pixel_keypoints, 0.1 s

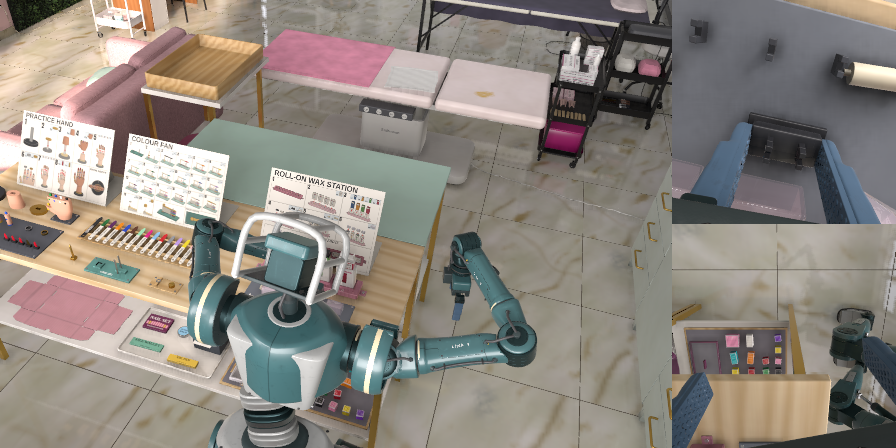R 336 216 1692, -2 78 63, -9 62 -78, 110. L -100 280 1942, -3 78 62, -95 -22 23, 47. Base. Camera 1466, 4 -77 -63

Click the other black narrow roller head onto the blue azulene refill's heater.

L468582495460619495477626496 B500500500
